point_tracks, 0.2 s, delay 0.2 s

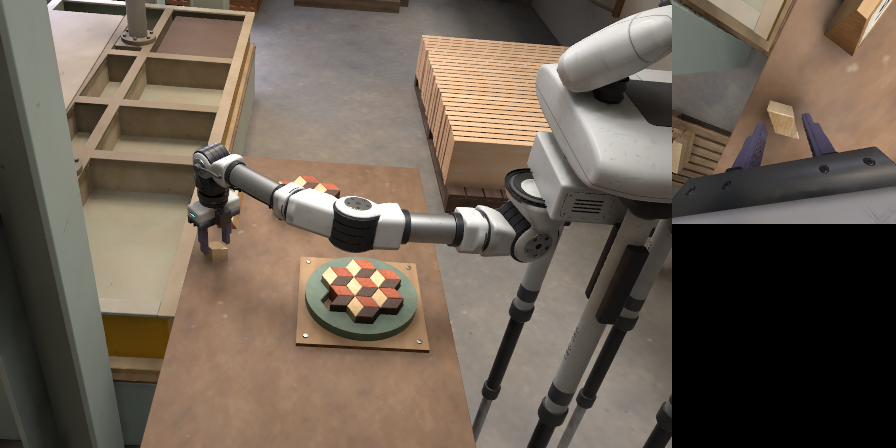R -281 45 1535, -8 80 59, 71 -37 59, 50. Base. Camera 1020, 9 -80 -59
0: (212.7, 199.8, 1.464)
1: (201.9, 248.0, 1.515)
2: (226.5, 236.5, 1.556)
base: (0.000, 0.000, 0.000)

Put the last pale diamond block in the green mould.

0: (212.6, 200.2, 1.464)
1: (209.0, 245.0, 1.527)
2: (219.4, 240.1, 1.544)
